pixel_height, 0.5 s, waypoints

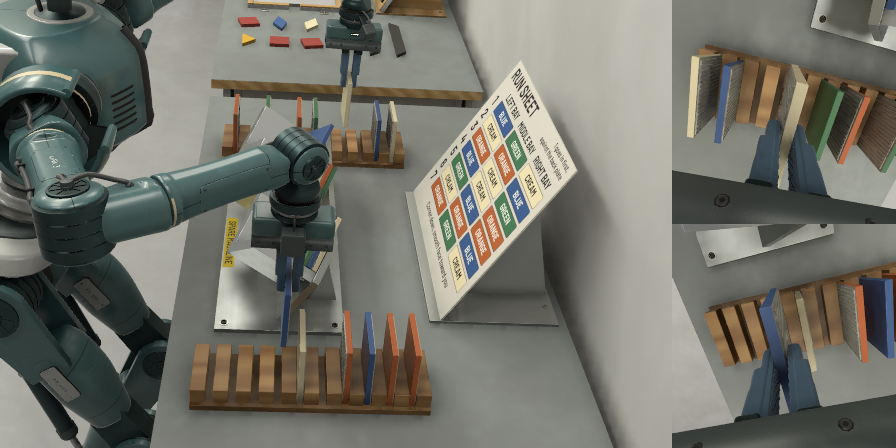R -13 798 1090, -3 100 5, 100 3 3, 9. L 81 805 1811, -3 100 -6, -100 -4 -4, 9. Base. Camera 982, 4 54 84, 100 -7 0

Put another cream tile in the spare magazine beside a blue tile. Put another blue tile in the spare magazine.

R311196253534506526491 L340066229466495524491 B500500500
